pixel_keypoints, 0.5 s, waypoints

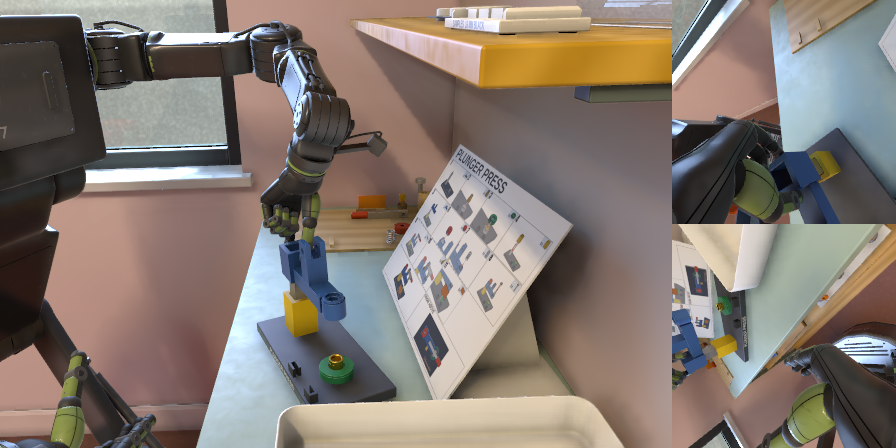R -258 197 614, 5 -52 85, 47 77 44, 96, tips 15 -12 123, 21 106 124, 4 106 125, -13 107 122, -28 104 102. L -61 44 834, -4 100 7, 46 8 -88, 24, tips 16 -20 124, 15 -73 125, 6 -45 62, -10 -43 56, -22 -42 51. Base. Camera 504, -3 -93 -37

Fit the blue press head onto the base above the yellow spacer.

R226881500243704500308797500 L465452514465566521458562504t499475493i504527492m500501501r500500500l500500500 B500500500
